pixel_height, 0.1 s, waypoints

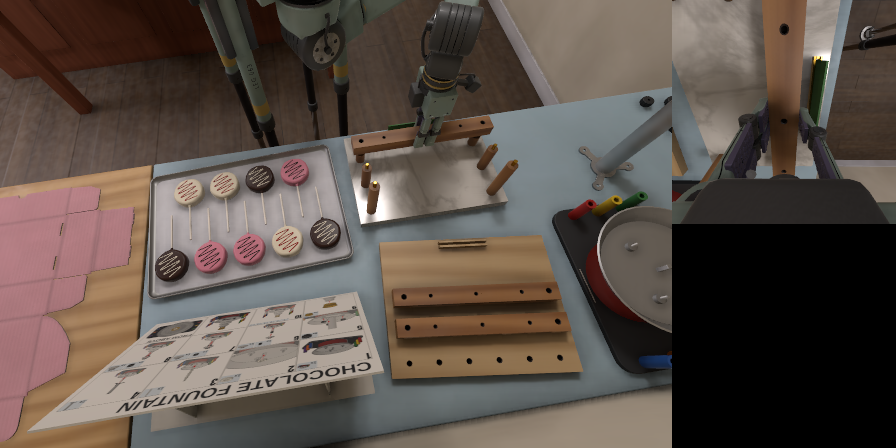R 172 602 484, 0 100 0, -15 0 99, 34. Base. Camera 694, -3 92 40, 100 4 0

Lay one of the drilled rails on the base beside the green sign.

R419137073500500500466 B500500500
